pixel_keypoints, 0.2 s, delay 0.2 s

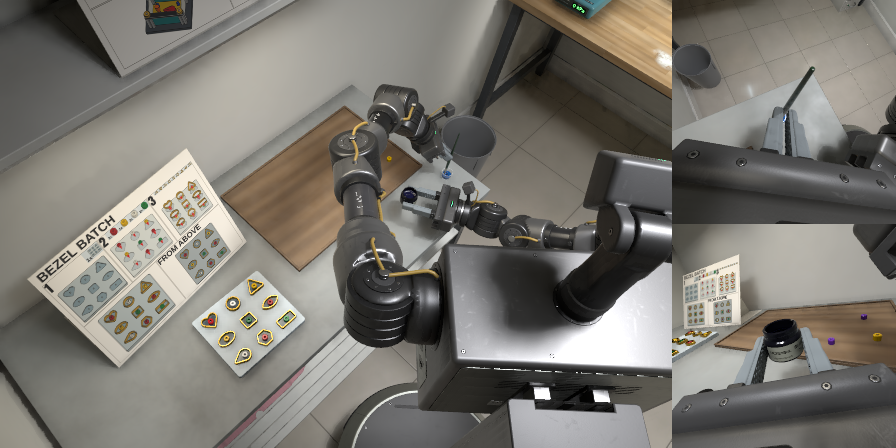R 187 -66 1428, -95 -27 12, 29 -81 50, 42. L 295 -185 1492, 61 34 72, 14 85 -51, 5. Base. Camera 1267, 4 -52 -86

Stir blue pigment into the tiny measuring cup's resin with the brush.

R618479500571472502575448499 L589367498612401500610394497 B500500500
